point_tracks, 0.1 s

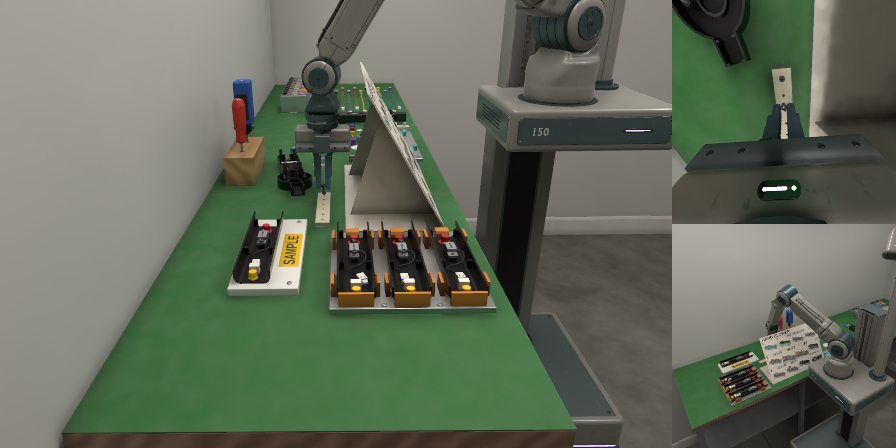R -27 -88 1172, 1 92 40, 100 -1 0, 8. Base. Camera 446, -1 -91 -40
0: (321.5, 126.2, 1.124)
1: (315.8, 181.9, 1.172)
2: (328.9, 181.8, 1.172)
base: (0.000, 0.000, 0.000)

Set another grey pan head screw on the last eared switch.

0: (319.9, 119.6, 1.091)
1: (316.1, 177.3, 1.139)
2: (325.7, 177.2, 1.139)
